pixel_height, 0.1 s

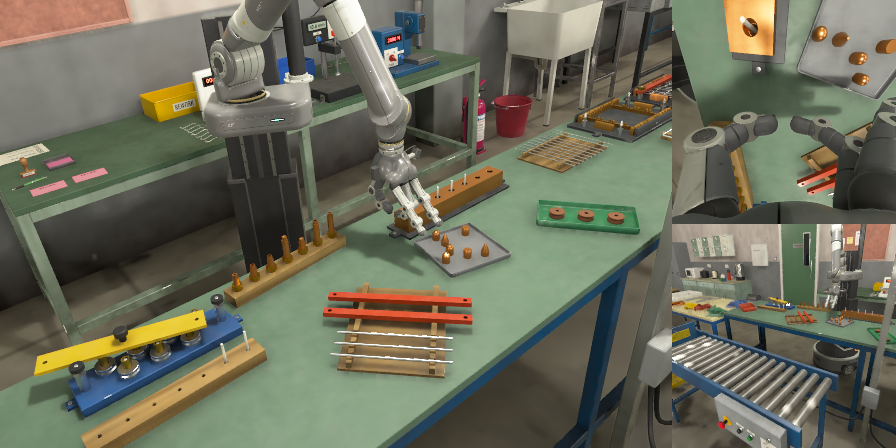R 89 693 1231, 0 100 0, 64 0 -77, 14, tips 0 -20 158, 30 122 160, 0 18 160, -30 124 157. Base. Camera 801, -4 50 87, 100 9 0

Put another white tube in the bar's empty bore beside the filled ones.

R381222107499500500499t500500500i500504496m500500500r500501500 B500500500
